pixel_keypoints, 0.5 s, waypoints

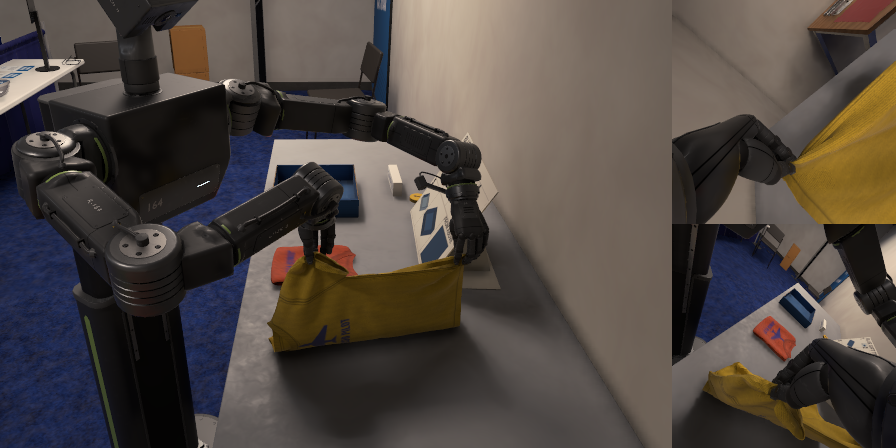R -48 59 1089, -1 89 45, -2 -45 89, 0, tips 13 32 105, 18 43 106, 4 41 105, -11 38 102, -23 40 92. L 245 69 1159, 0 89 46, -14 -46 88, 0, tips 11 -34 104, 18 -40 105, 3 -41 106, -10 -38 102, -24 -40 92. Base. Camera 808, 1 -89 -46

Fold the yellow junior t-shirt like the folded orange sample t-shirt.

R472393523473484523473478522t506540475i497478488m500490494r500501500l500501500 L626418512618497514622505510t507464477i496522488m502513493r500500500l500500500 B500500500
